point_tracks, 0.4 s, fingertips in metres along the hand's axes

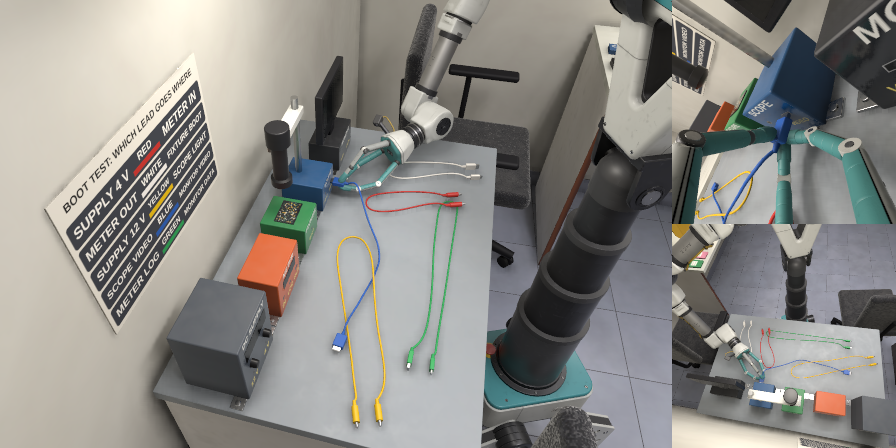R 17 -96 1213, -79 57 -23, 16 55 82, 2, tips 0 -15 197, 3 2 200, -3 2 200. Base. Camera 1635, 0 -70 -71
0: (380.9, 156.2, 1.240)
1: (341.5, 180.2, 1.205)
2: (342.9, 185.8, 1.222)
3 thumb: (0.000, -0.015, 0.197)
4 index: (0.003, 0.002, 0.200)
5 middle: (-0.003, 0.002, 0.200)
base: (0.000, 0.000, 0.000)

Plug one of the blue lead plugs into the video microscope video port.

0: (377.8, 155.5, 1.242)
1: (335.6, 168.8, 1.176)
2: (342.0, 194.2, 1.254)
3 thumb: (0.000, 0.024, 0.179)
4 index: (-0.048, -0.028, 0.161)
5 middle: (0.048, -0.027, 0.161)
